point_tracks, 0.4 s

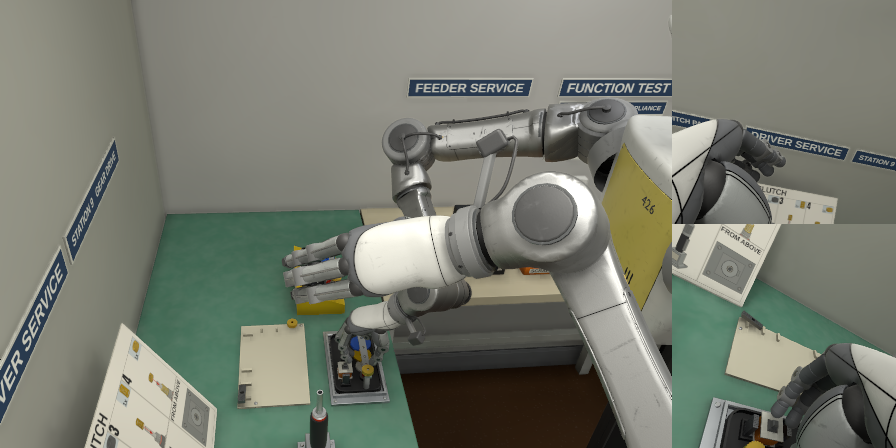R 53 278 1174, -7 82 57, -96 -21 18, 33, tips 15 26 134, 26 75 136, 7 75 135, -11 43 71. L 11 37 624, -35 16 92, 91 -18 38, 104, tips 9 10 133, 25 -112 135, 7 -113 135, -11 -113 131. Camera 1776, 4 -82 -56
0: (366.1, 314.7, 1.105)
1: (372.6, 359.6, 1.169)
2: (348.1, 353.2, 1.179)
3: (0.015, 0.026, 0.134)
4: (0.026, 0.075, 0.136)
5: (0.007, 0.075, 0.135)
6: (-0.011, 0.043, 0.071)
10: (393.2, 241.6, 0.514)
11: (393.4, 245.3, 0.648)
12: (292.6, 267.7, 0.601)
13: (0.009, 0.010, 0.133)
14: (0.025, -0.112, 0.135)
15: (0.007, -0.113, 0.135)
16: (-0.011, -0.113, 0.131)

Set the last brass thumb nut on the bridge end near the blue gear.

0: (332.2, 288.6, 1.160)
1: (340.0, 333.6, 1.222)
2: (317.7, 326.0, 1.236)
3: (0.015, 0.027, 0.134)
10: (392.7, 240.6, 0.515)
11: (392.9, 244.8, 0.649)
12: (292.2, 266.9, 0.602)
